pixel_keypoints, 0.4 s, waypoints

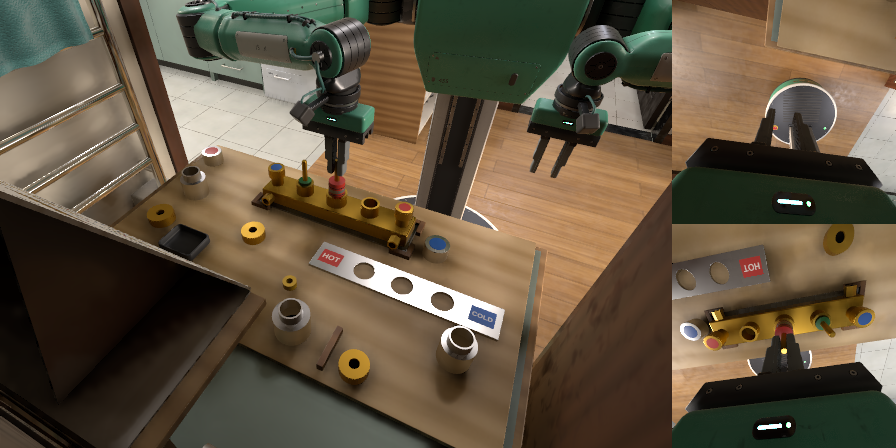R 2 -104 719, -1 73 68, -90 -31 31, 9. L 395 -107 747, -1 72 70, -90 -30 30, 26. Camera 560, 1 -72 -70

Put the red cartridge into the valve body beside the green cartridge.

R501324504505417505495413502 L733328500694410500720419500
